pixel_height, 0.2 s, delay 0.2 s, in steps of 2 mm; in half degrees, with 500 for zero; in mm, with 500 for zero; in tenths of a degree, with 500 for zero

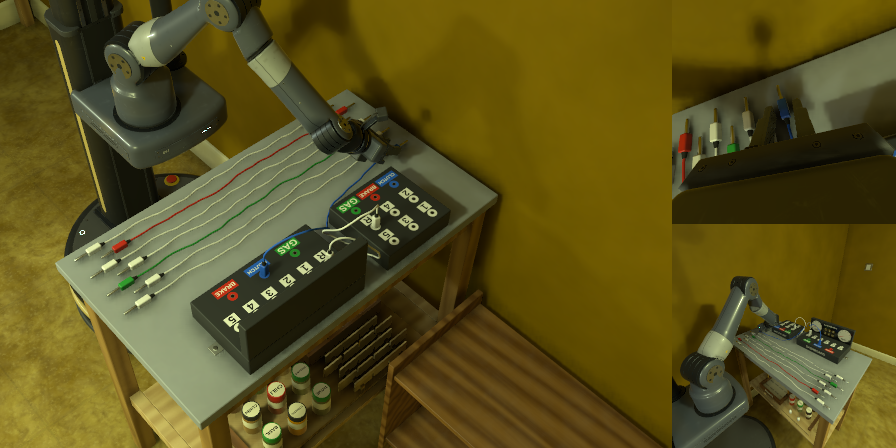R 154 1315 1386, 62 61 49, 62 0 -78, 27. Base. Camera 2144, 2 75 66, 100 -2 0

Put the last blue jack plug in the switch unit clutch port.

R391148407500500500500 B500500500
